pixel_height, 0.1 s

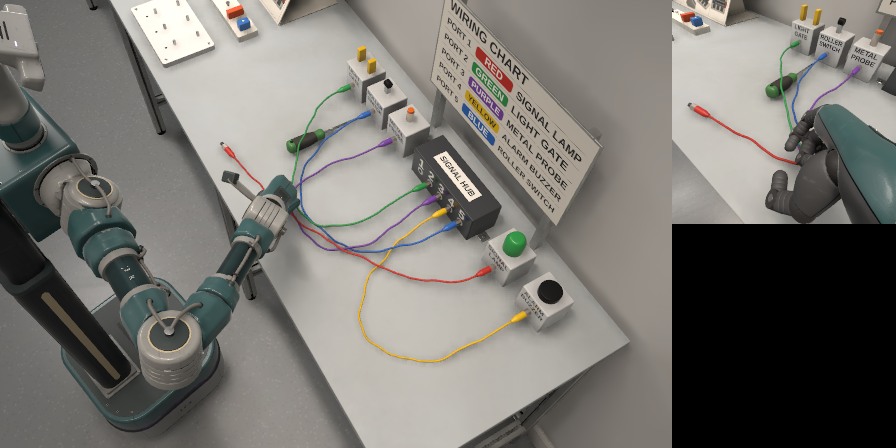R -158 1222 802, -41 86 32, 62 0 79, 13, tips 18 27 107, 17 67 108, 6 43 74, -10 40 66, -21 39 59. Base. Camera 1300, 0 86 52, 100 0 0

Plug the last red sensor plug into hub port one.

R263197078500500500501t500500500i500500500m500500500r500500500l500500500 B521557466
